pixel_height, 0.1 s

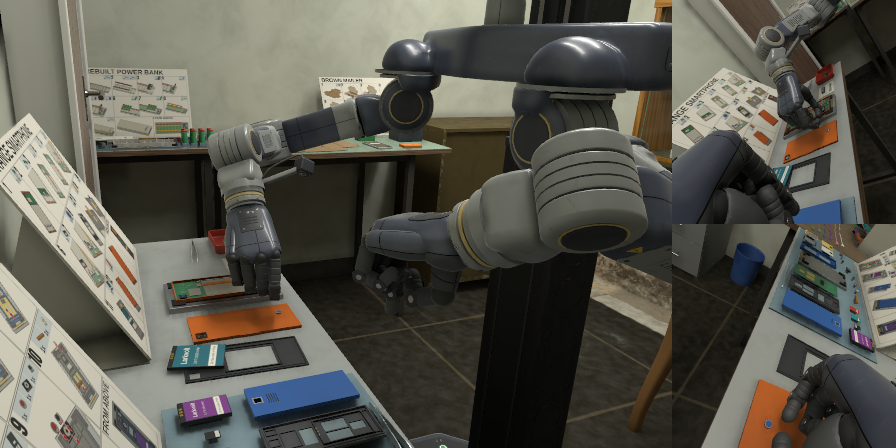R -84 352 746, 13 99 3, 23 0 -97, 2, tips 18 35 106, 18 60 107, 7 43 74, -10 40 66, -22 39 60. L 66 241 502, -23 94 25, 63 34 -70, 0, tips 21 -44 80, 17 -48 124, 6 -44 75, -10 -40 66, -22 -39 60. Base. Camera 380, 1 30 95, 100 -3 0

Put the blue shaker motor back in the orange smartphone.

R274303020500483500501t500500500i500500500m500500500r500500500l500500500 L392304138t500500500i500500500m500500500r500501501l500501501
